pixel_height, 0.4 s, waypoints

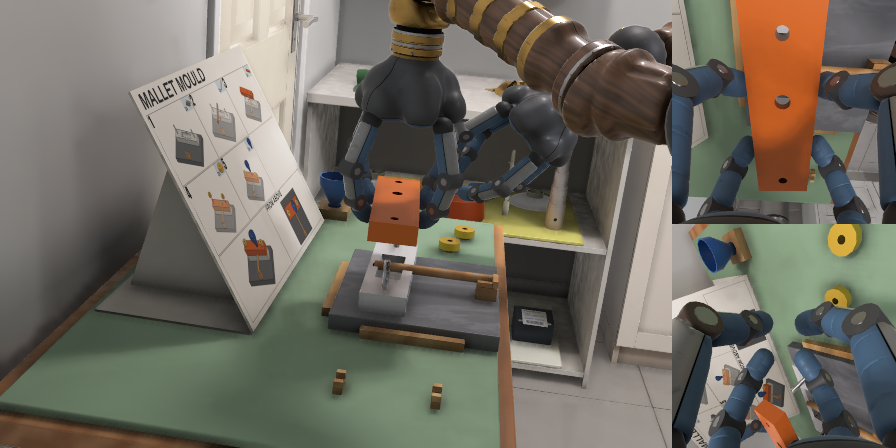R 216 344 1262, -68 70 21, 11 39 -92, 36, tips 0 -28 179, 27 0 179, 0 28 179, -28 0 179. L 100 325 1049, -2 100 1, 77 1 64, 77, tips 0 47 178, 49 -1 178, 2 -49 178, -47 1 178. Camera 470, 3 32 95, 100 -8 0

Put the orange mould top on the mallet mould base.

R464176127500500500501t500500500i500500500m501499500r500500500 L396211127500508498485t500479492i471510489m494529489r526493490
